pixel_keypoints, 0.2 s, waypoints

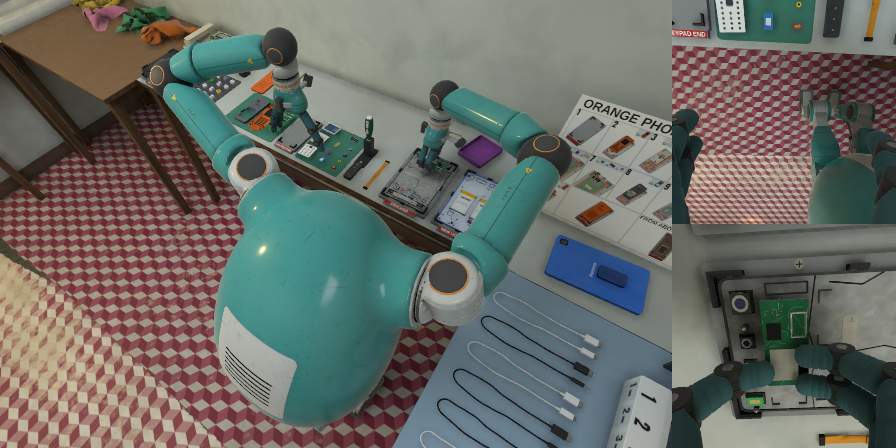R 285 -185 1079, 7 56 82, -59 69 -42, 14, tips 0 -15 130, 12 16 131, -12 15 131. L -99 -229 928, 7 56 82, 80 46 -38, 126, tips 0 75 145, 12 -74 147, -12 -74 147. Base. Camera 827, -6 -56 -82

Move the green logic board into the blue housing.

R641388456632430457629436462t500504497i500497498m500497498 L453307500 B500500500
